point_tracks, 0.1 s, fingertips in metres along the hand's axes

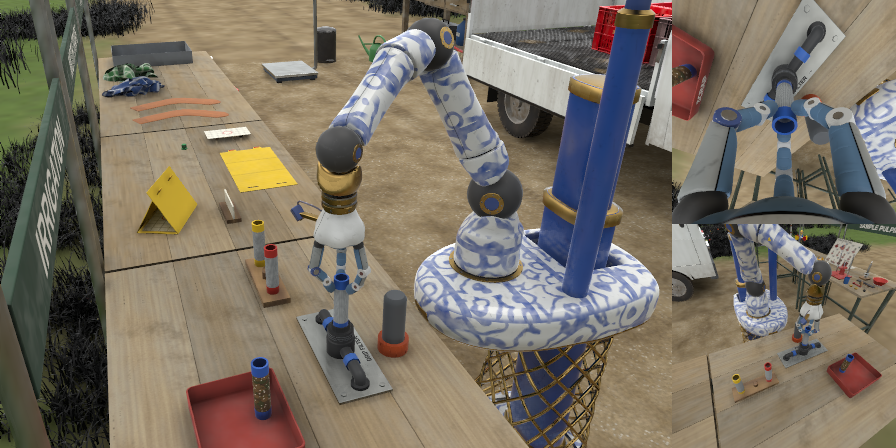R 7 104 1065, 1 89 46, 90 -20 38, 22, tips 0 -17 146, 15 9 146, -19 11 147. Base. Camera 743, 0 -89 -46
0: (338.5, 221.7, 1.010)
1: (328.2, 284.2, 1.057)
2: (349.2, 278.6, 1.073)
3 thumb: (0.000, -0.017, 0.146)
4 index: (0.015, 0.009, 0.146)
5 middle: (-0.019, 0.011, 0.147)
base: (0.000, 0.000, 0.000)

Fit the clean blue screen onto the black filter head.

0: (338.6, 223.1, 1.011)
1: (332.1, 284.5, 1.061)
2: (345.6, 280.9, 1.072)
3 thumb: (0.000, -0.012, 0.145)
4 index: (0.010, 0.007, 0.144)
5 middle: (-0.013, 0.007, 0.145)
